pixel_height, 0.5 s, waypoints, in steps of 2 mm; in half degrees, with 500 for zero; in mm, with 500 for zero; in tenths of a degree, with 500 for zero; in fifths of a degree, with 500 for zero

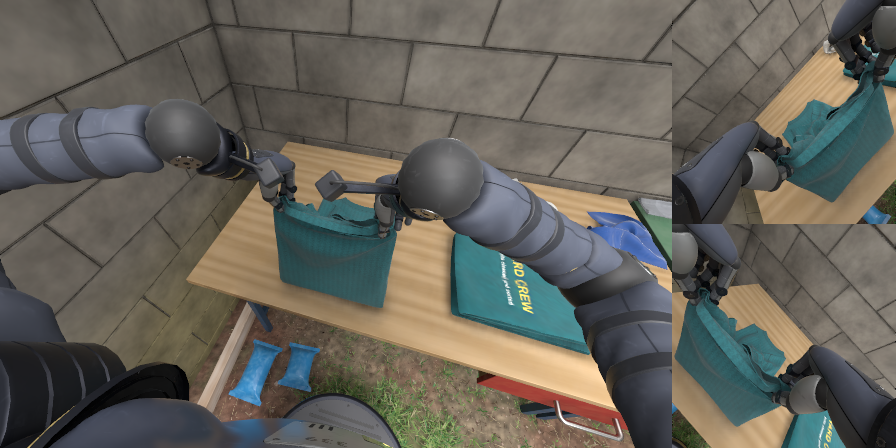R 82 351 289, 0 100 0, 2 0 100, 2, tips 16 36 126, 22 53 126, 2 52 127, -12 47 122, -28 49 109. L -103 352 343, 0 100 0, -52 0 -86, 0, tips 16 -41 124, 25 -54 126, 3 -53 126, -12 -47 122, -27 -48 109. Base. Head 15 50. Camera 1452, 0 77 64, 100 0 0

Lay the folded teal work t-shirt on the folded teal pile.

R381230550501500500498t504540481i496479491m503488494r499501500l500501500 L279207550501500500500t504469484i494520491m501511495r500499500l500499500 B510500500
